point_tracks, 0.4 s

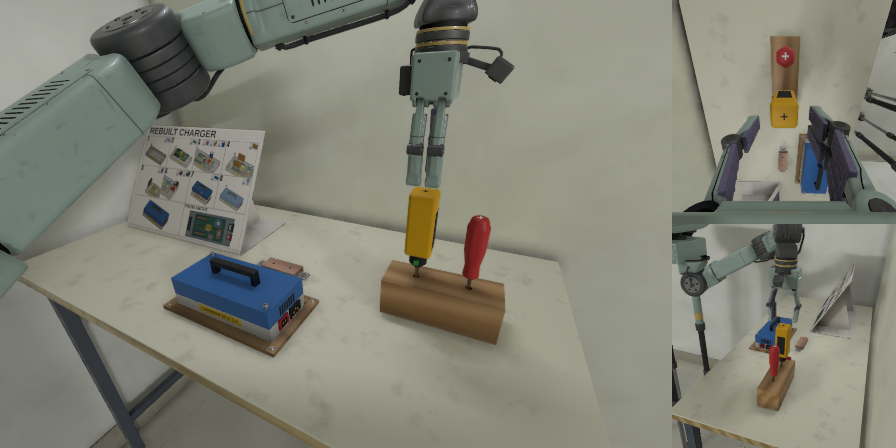R 136 -83 444, 3 90 43, -42 40 -81, 62. Base. Camera 1182, -3 -90 -43
0: (436.8, 76.4, 0.392)
1: (431.9, 160.3, 0.477)
2: (422.1, 174.4, 0.410)
base: (0.000, 0.000, 0.000)

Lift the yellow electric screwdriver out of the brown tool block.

0: (435.7, 80.7, 0.394)
1: (431.1, 163.4, 0.479)
2: (421.2, 177.8, 0.413)
